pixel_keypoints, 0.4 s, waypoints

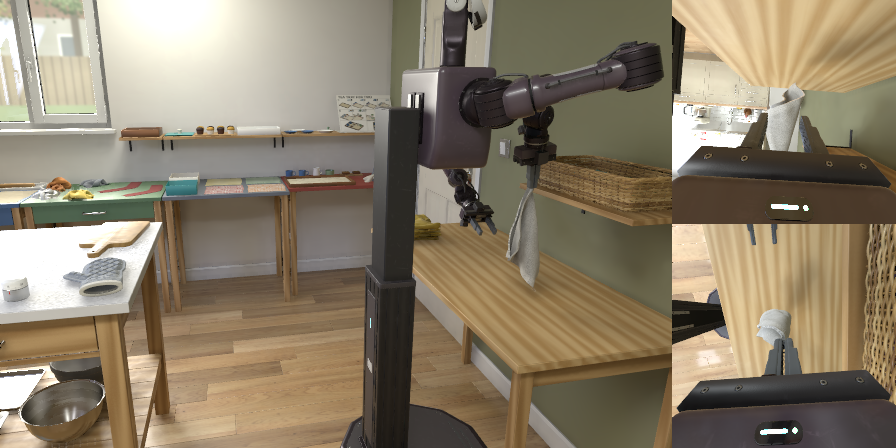R 591 -121 1495, 10 89 45, 97 -18 14, 2. L 540 25 1774, 18 64 -74, 98 -6 19, 45. Base. Camera 676, 0 -96 -27

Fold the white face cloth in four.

R697382500691439500696438500 L636478500 B500500500
